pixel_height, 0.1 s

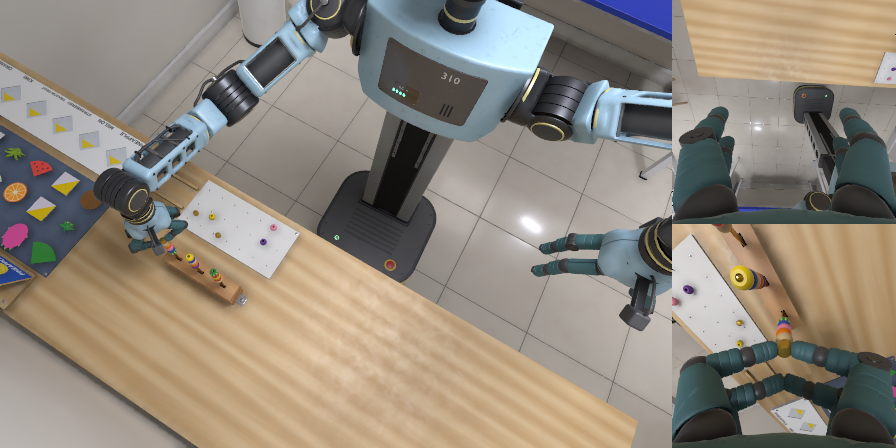R -331 915 330, 0 100 0, -87 0 -50, 8, tips 19 -12 108, 19 13 108, -19 5 107, -19 -6 107. L 387 560 149, 0 100 0, -89 0 46, 112, tips 19 66 131, 19 -66 131, -19 -66 131, -19 66 131. Base. Camera 1078, 6 93 37, 100 -6 0

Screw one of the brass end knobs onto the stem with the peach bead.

R167234162500571499492t500505497i500492495m500494495r500506495 L588280518500500500500 B500500500
